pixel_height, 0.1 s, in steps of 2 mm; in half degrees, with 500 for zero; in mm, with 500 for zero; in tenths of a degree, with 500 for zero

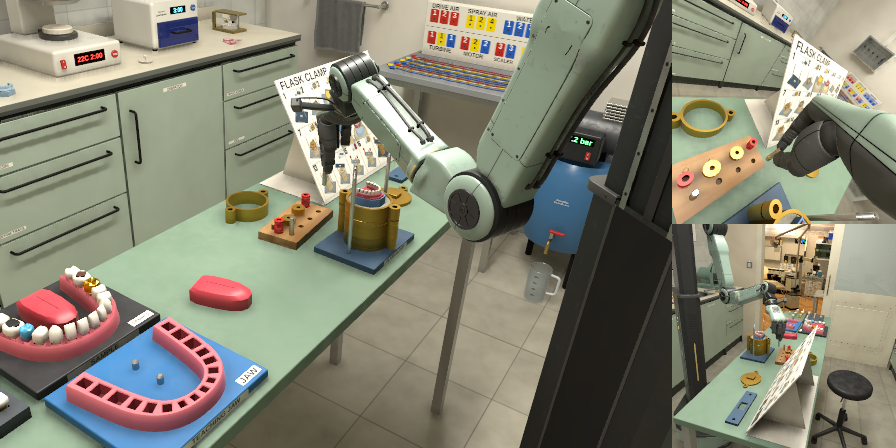R 12 495 1176, -1 100 9, -12 -9 99, 0, tips 19 43 148, 22 67 151, 8 54 77, -13 51 68. Base. Camera 1489, 3 48 88, 100 -6 0

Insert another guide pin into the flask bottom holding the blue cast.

R338155511499493499500t502511497i502487496m500500499r500501499
